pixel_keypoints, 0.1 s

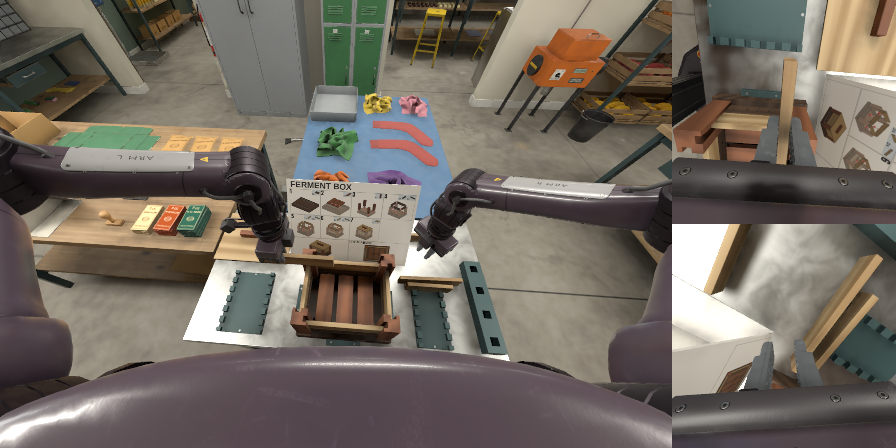R 282 88 717, 0 57 82, 54 69 -48, 22. L -145 84 597, -1 57 82, 8 -82 57, 11. Base. Head 0 55. Camera 764, 0 -57 -82

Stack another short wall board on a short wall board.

R605491552589515546595531544 L463500504469533499469542509 B500500500 E500500
